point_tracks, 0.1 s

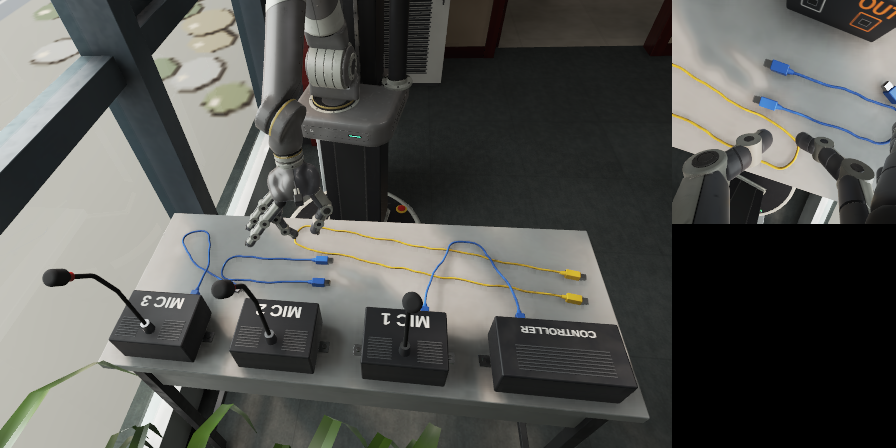R -76 10 1000, 12 80 59, -98 18 -5, 27, tips 0 -26 176, 30 124 157, 0 25 178, -30 124 157. Base. Camera 831, -8 -66 -74
0: (293.8, 184.0, 0.929)
1: (312.6, 225.5, 1.002)
2: (292.7, 229.2, 0.999)
3: (0.000, -0.026, 0.176)
4: (0.030, 0.124, 0.157)
5: (0.000, 0.025, 0.178)
6: (-0.030, 0.124, 0.157)
base: (0.000, 0.000, 0.000)

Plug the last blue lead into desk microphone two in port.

0: (313.1, 178.8, 0.937)
1: (335.6, 219.8, 1.004)
2: (316.5, 226.0, 1.001)
3: (0.000, -0.027, 0.175)
